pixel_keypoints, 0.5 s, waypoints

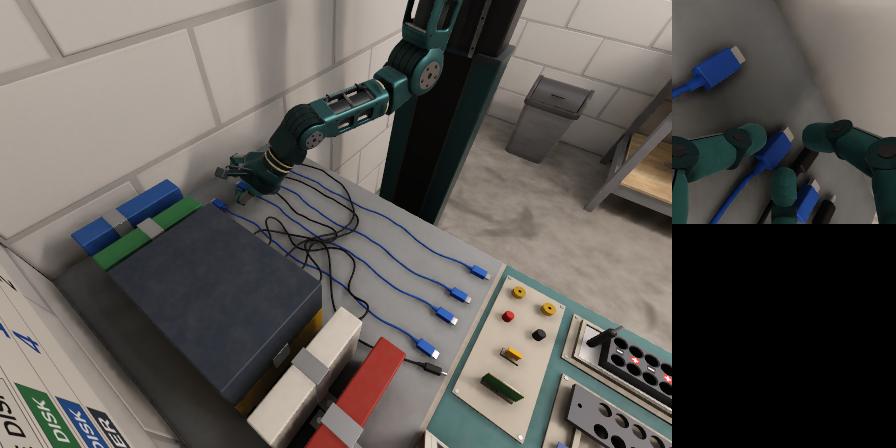R -221 -99 741, -62 7 78, 26 -92 29, 30, tips 0 -23 153, 20 12 153, -20 11 153. Base. Camera 542, 3 -64 -77

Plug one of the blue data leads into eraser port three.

R427425514400458505406426508t500501500i500500500m501499500 B500500500
